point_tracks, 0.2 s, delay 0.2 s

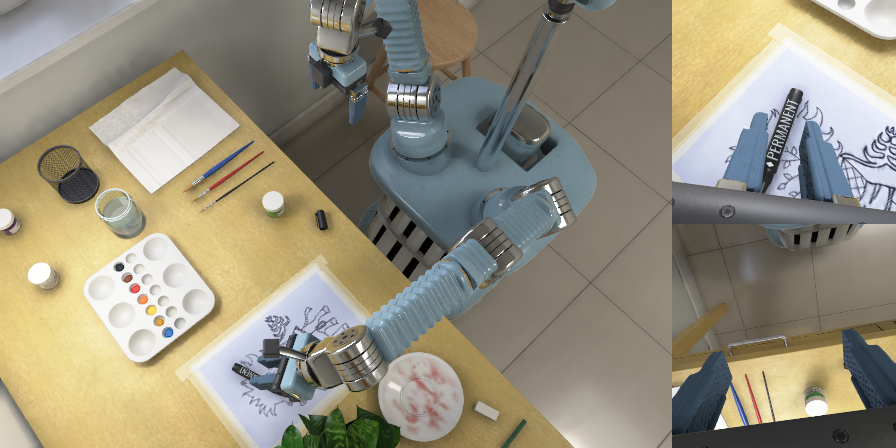R 3 -234 1031, 0 41 91, 66 68 -30, 94. L -123 254 948, -69 27 67, 25 -78 58, 29. Camera 1024, 0 -41 -91
0: (336.8, 52.6, 0.922)
1: (316.4, 78.5, 1.049)
2: (357.2, 116.3, 1.014)
10: (309.0, 364.4, 0.867)
11: (267.3, 358.4, 0.962)
12: (257.9, 385.1, 0.934)

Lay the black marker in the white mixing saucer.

0: (336.8, 52.7, 0.922)
1: (316.4, 78.6, 1.048)
2: (357.1, 116.4, 1.014)
10: (303.9, 369.8, 0.891)
11: (263.7, 363.8, 0.986)
12: (254.6, 390.1, 0.957)
